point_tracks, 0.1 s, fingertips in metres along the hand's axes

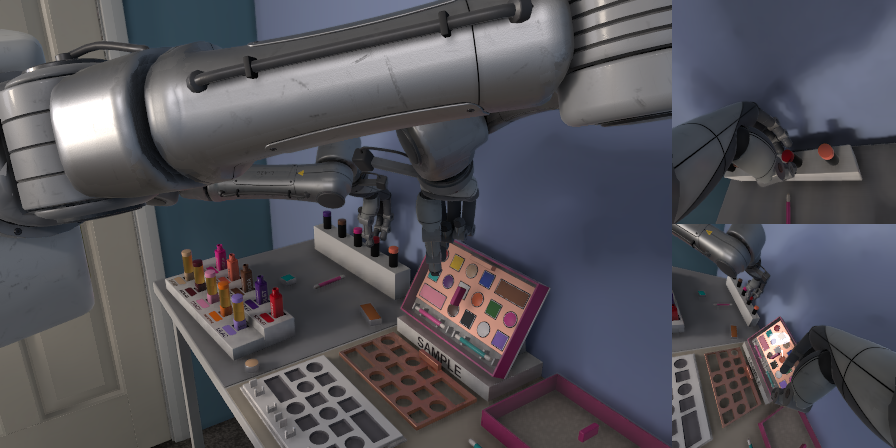R 138 45 809, 3 92 39, 37 -37 85, 14, tips 15 30 134, 16 72 136, 7 47 80, -11 43 71. L 80 26 1235, 2 92 39, -52 35 -78, 23, tips 15 -32 134, 25 -71 135, 7 -71 135, -11 -43 72. Camera 614, -3 -92 -39
0: (441.1, 171.5, 0.762)
1: (434.4, 261.8, 0.794)
2: (440.0, 251.4, 0.823)
3 thumb: (0.015, 0.030, 0.134)
4 index: (0.016, 0.072, 0.136)
5 middle: (0.007, 0.047, 0.080)
6 ring: (-0.011, 0.043, 0.071)
10: (373.9, 180.4, 1.188)
11: (368.9, 239.5, 1.218)
12: (378.7, 231.9, 1.252)
13 thumb: (0.015, -0.032, 0.134)
14 index: (0.025, -0.071, 0.135)
15 middle: (0.007, -0.071, 0.135)
16 ring: (-0.011, -0.043, 0.072)

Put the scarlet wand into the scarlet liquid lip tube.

0: (441.2, 171.6, 0.762)
1: (434.4, 261.8, 0.794)
2: (440.1, 251.5, 0.823)
3 thumb: (0.015, 0.029, 0.134)
4 index: (0.016, 0.071, 0.136)
10: (374.1, 182.5, 1.190)
11: (370.0, 240.8, 1.223)
12: (378.1, 234.4, 1.251)
13 thumb: (0.016, -0.036, 0.134)
14 index: (0.025, -0.067, 0.135)
15 middle: (0.007, -0.065, 0.135)
